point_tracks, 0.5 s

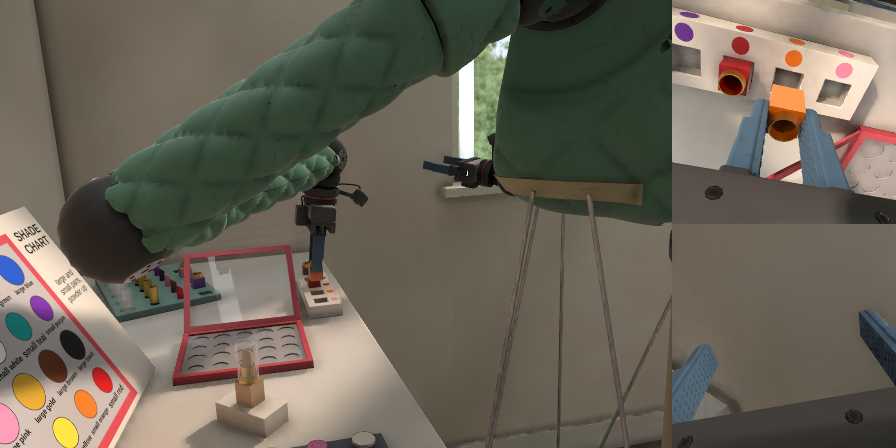R 270 -162 1444, -80 -24 54, 59 -21 78, 110. L -40 78 1068, -8 98 18, 18 19 -96, 24. Base. Camera 1155, -5 -98 -20
0: (480.6, 170.5, 1.378)
1: (426.1, 164.8, 1.393)
2: (448.1, 158.8, 1.494)
10: (319.0, 202.2, 1.046)
11: (316.0, 266.0, 1.046)
12: (312.7, 260.0, 1.089)
base: (0.000, 0.000, 0.000)

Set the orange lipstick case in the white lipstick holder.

0: (480.6, 170.3, 1.377)
1: (426.1, 164.6, 1.392)
2: (448.1, 158.6, 1.493)
10: (319.7, 207.3, 1.047)
11: (316.5, 270.5, 1.051)
12: (313.6, 265.2, 1.087)
